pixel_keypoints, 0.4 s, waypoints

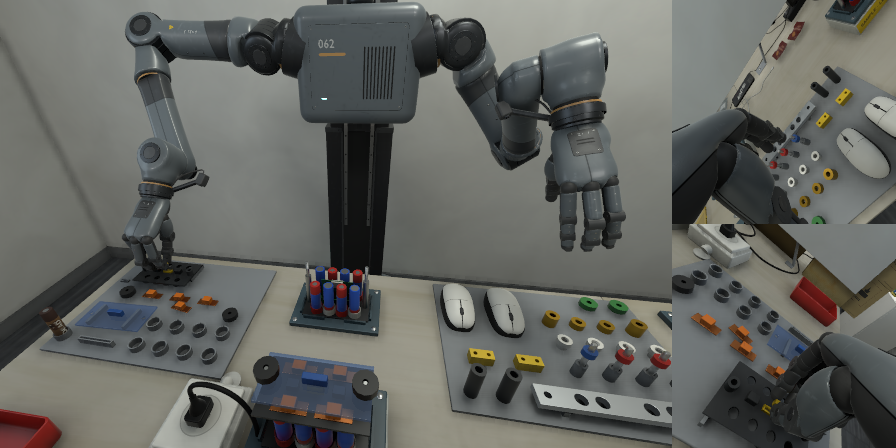R -372 80 648, 1 86 52, -19 51 -84, 1, tips 17 39 123, 24 56 124, 6 57 124, -14 42 57. L 361 -12 474, 30 76 58, 21 -64 74, 96, tips 17 13 122, 29 -106 123, 6 -107 125, -18 -107 121. Base. Camera 1190, -2 -85 -52

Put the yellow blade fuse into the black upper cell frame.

R311483503333552499328558507t501508497i500496499m500497499r500499500 L738385500 B500500500
